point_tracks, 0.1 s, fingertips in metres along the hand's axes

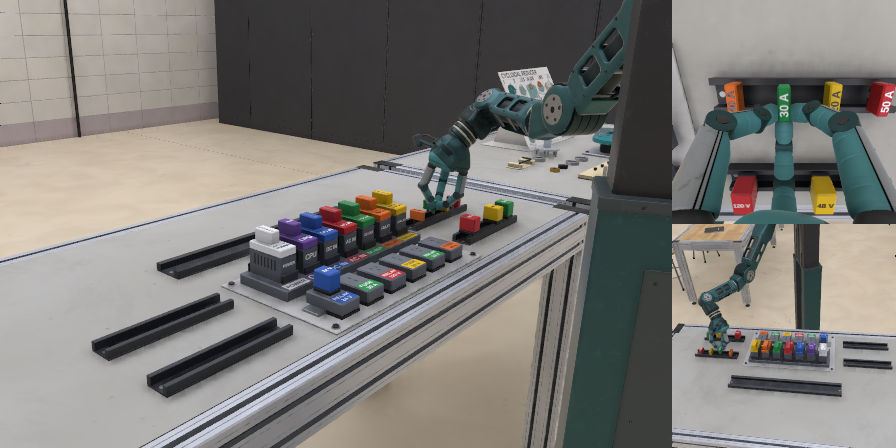R 229 -46 1441, -18 88 43, 93 1 36, 3, tips 0 -13 151, 11 6 151, -4 2 147. Base. Camera 1245, 2 -95 -31
0: (450.2, 153.2, 1.389)
1: (432.0, 202.7, 1.437)
2: (441.1, 202.9, 1.445)
3 thumb: (0.000, -0.013, 0.151)
4 index: (0.011, 0.006, 0.151)
5 middle: (-0.004, 0.002, 0.147)
base: (0.000, 0.000, 0.000)

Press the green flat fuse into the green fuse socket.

0: (449.6, 137.8, 1.364)
1: (429.0, 188.6, 1.409)
2: (442.5, 189.1, 1.422)
3 thumb: (0.000, 0.010, 0.137)
4 index: (-0.018, -0.011, 0.128)
5 middle: (0.014, -0.008, 0.134)
